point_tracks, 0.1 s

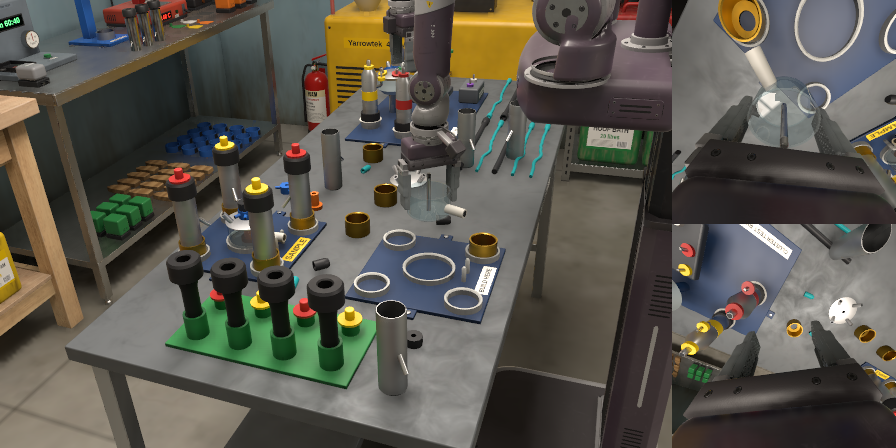R 167 -398 1624, 6 87 48, 34 43 -84, 73. L 179 -52 1273, 6 87 49, -97 18 -19, 85. Base. Camera 681, -6 -87 -48
0: (401.9, 11.5, 1.566)
1: (394.9, 57.3, 1.662)
2: (410.7, 66.0, 1.585)
10: (428.1, 138.5, 1.215)
11: (402.0, 200.9, 1.263)
12: (452.9, 191.8, 1.283)
base: (0.000, 0.000, 0.000)

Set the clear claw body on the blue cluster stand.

0: (402.0, 11.5, 1.565)
1: (394.9, 57.3, 1.662)
2: (410.8, 66.0, 1.584)
10: (426.0, 150.6, 1.165)
11: (402.1, 216.7, 1.208)
12: (448.7, 203.9, 1.240)
